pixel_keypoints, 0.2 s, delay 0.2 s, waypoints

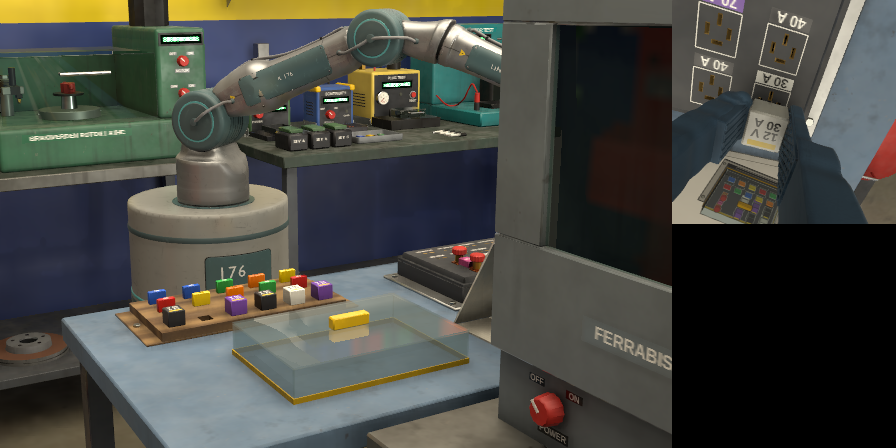R 420 24 1672, 0 97 24, 88 -12 46, 27. Base. Camera 499, 0 -97 -24

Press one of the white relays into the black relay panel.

R730423499722521503731519495 B499500500
